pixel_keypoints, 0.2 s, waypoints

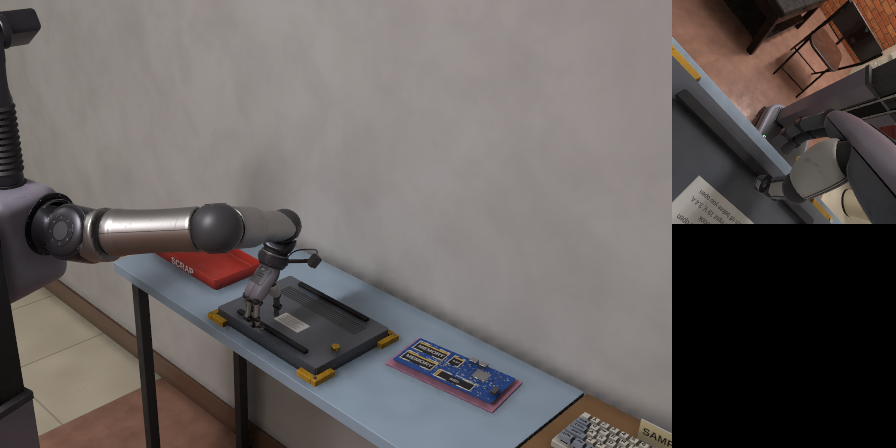R -144 198 1739, 12 83 55, -70 46 -54, 36, tips 12 15 105, 20 64 106, 5 64 105, -8 34 55. Base. Camera 991, 3 -90 -43

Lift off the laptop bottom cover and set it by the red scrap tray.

R421582503440639502422658504t500499500i500501500m500501500r499500500 B500500500
